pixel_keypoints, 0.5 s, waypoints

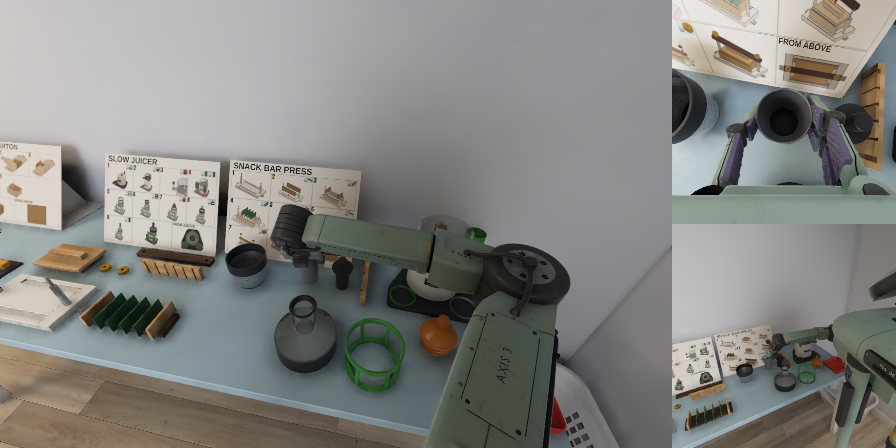R -77 90 742, 1 34 94, 100 1 -1, 56. Base. Camera 605, 0 -82 -58

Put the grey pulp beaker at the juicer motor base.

R478484373468511393496512393 B500500500
